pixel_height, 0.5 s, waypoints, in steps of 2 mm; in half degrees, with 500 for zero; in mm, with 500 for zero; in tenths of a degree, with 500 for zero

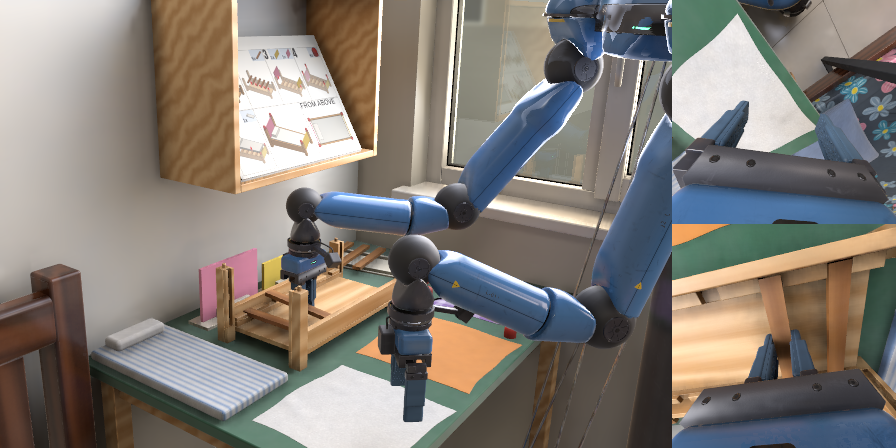R -56 600 1350, 0 100 0, -59 0 -81, 21. L 122 568 953, 0 100 0, 10 0 -99, 94. Base. Camera 1399, 1 29 96, 100 -2 0

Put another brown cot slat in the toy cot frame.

R302311394500500500497 L405394415
